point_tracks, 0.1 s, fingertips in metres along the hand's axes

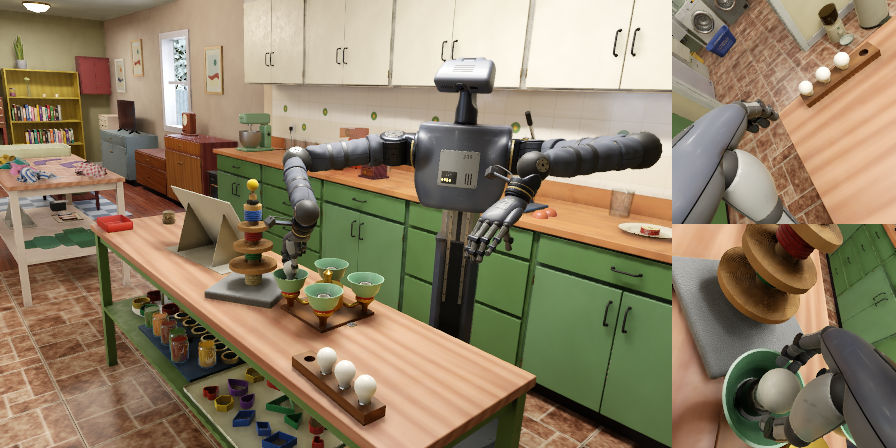R -138 131 1527, -3 97 25, -35 -25 91, 54, tips 15 12 124, 24 81 125, 6 81 125, -10 41 63, -22 40 57. L 353 67 1146, -3 97 25, 82 -12 56, 96, tips 15 22 117, 21 -116 118, 4 -117 119, -12 -117 116, -28 -112 97. Base. Camera 663, 3 -97 -26
0: (290.3, 228.1, 1.497)
1: (293.2, 269.9, 1.493)
2: (286.8, 262.0, 1.561)
3 thumb: (0.015, 0.012, 0.124)
4 index: (0.024, 0.081, 0.125)
5 middle: (0.006, 0.081, 0.125)
6 ring: (-0.010, 0.041, 0.063)
7 little: (-0.022, 0.040, 0.057)
10: (494.6, 201.3, 1.115)
11: (504.4, 248.5, 1.178)
12: (471.9, 256.2, 1.113)
13 thumb: (0.015, 0.022, 0.117)
14 index: (0.021, -0.116, 0.118)
15 middle: (0.004, -0.117, 0.119)
16 ring: (-0.012, -0.117, 0.116)
17 little: (-0.028, -0.112, 0.097)
base: (0.000, 0.000, 0.000)

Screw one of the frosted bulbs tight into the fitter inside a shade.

0: (290.1, 228.0, 1.497)
1: (298.1, 268.8, 1.503)
2: (281.6, 262.8, 1.551)
6 ring: (-0.010, 0.041, 0.064)
7 little: (-0.022, 0.040, 0.058)
10: (494.6, 201.2, 1.115)
11: (504.3, 248.5, 1.179)
12: (471.8, 256.2, 1.113)
13 thumb: (0.016, 0.022, 0.117)
17 little: (-0.028, -0.113, 0.095)
